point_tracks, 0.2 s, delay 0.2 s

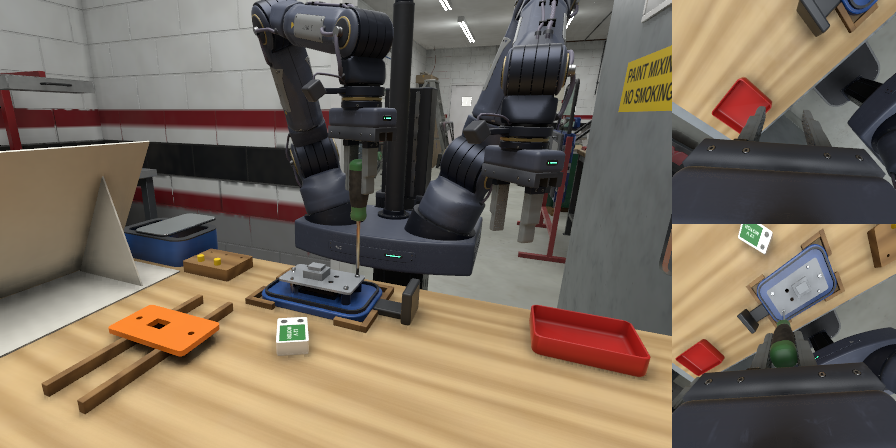R 39 -65 624, -1 96 28, -63 -23 75, 29. L 267 7 579, -1 96 28, -27 -27 92, 52. Base. Camera 1198, 1 -96 -28
0: (360.5, 107.6, 0.590)
1: (368.8, 186.0, 0.606)
2: (348.9, 181.6, 0.643)
10: (521.6, 147.6, 0.546)
11: (494.3, 221.1, 0.613)
12: (527.6, 234.4, 0.546)
base: (0.000, 0.000, 0.000)

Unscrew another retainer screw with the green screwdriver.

0: (360.6, 109.3, 0.591)
1: (364.2, 185.3, 0.626)
2: (352.1, 185.2, 0.625)
10: (521.4, 147.4, 0.546)
11: (494.3, 220.9, 0.613)
12: (527.5, 234.2, 0.546)
